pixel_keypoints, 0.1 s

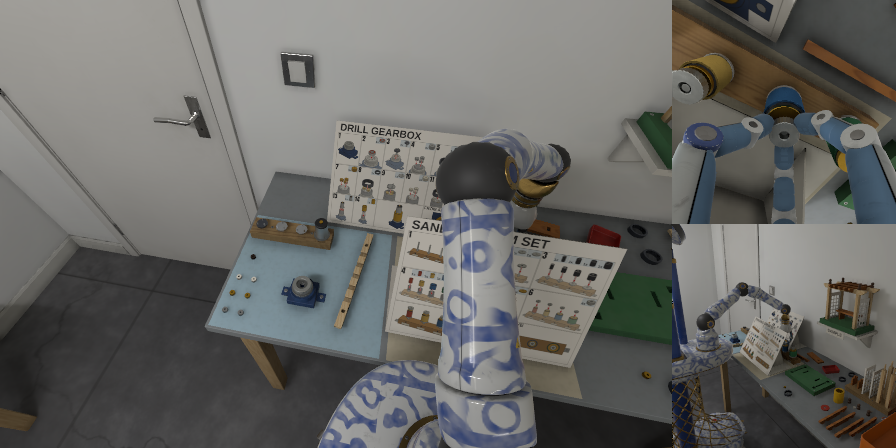R 414 38 827, 1 62 78, 98 16 -14, 20, tips 0 -18 146, 16 9 146, -15 8 146. Base. Camera 780, 0 -63 -78

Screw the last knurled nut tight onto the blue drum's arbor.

R679475501654517504664525497t501523487i471482479m524484483 B500500500
